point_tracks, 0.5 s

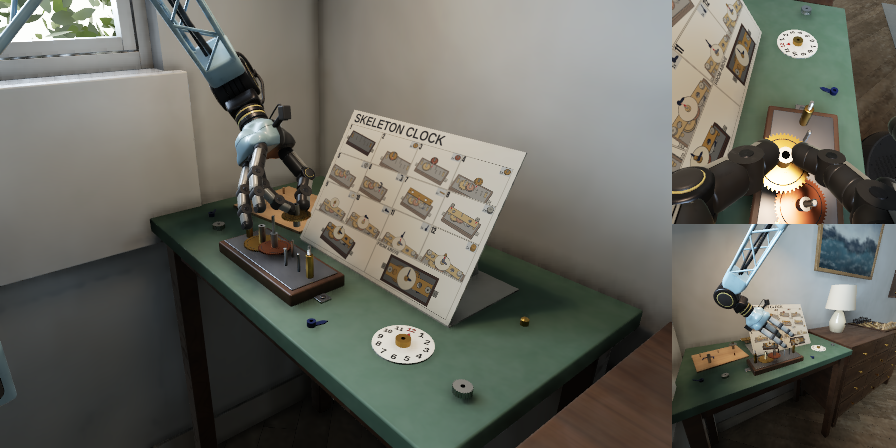R -78 -42 985, 46 85 -25, -74 21 -63, 8, tips 0 -16 176, 30 95 176, 0 16 178, -30 95 177. Base. Camera 494, 0 -92 -40
0: (266.1, 148.0, 1.015)
1: (299.2, 199.1, 0.993)
2: (287.2, 201.8, 0.976)
3: (0.000, -0.016, 0.176)
4: (0.030, 0.095, 0.176)
5: (0.000, 0.016, 0.178)
6: (-0.030, 0.095, 0.177)
base: (0.000, 0.000, 0.000)

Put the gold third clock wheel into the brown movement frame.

0: (264.5, 156.7, 1.017)
1: (293.2, 209.0, 0.989)
2: (284.3, 210.8, 0.977)
3: (0.000, -0.005, 0.171)
4: (0.030, 0.094, 0.176)
5: (0.000, -0.002, 0.171)
